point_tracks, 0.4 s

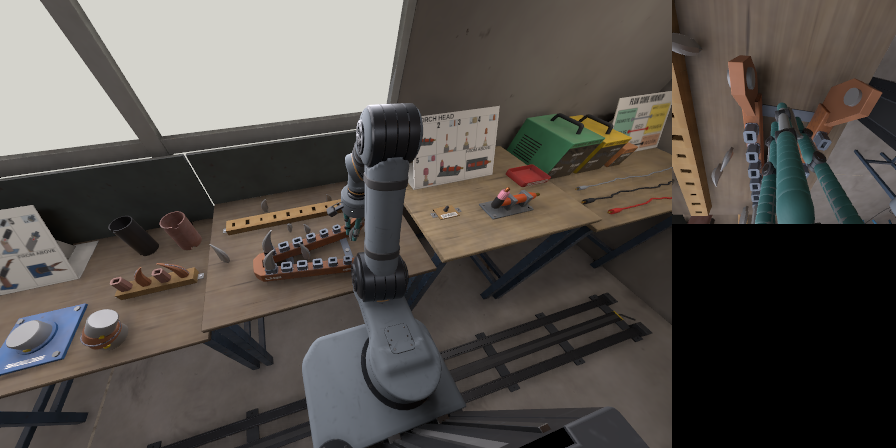R 64 34 822, -1 64 77, 93 28 -22, 25. Base. Camera 729, 0 -65 -76
0: (355.0, 209.9, 0.730)
1: (346.7, 230.5, 0.827)
2: (358.4, 234.0, 0.817)
base: (0.000, 0.000, 0.000)

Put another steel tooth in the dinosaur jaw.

0: (328.7, 214.5, 0.682)
1: (326.7, 237.2, 0.776)
2: (332.0, 239.0, 0.771)
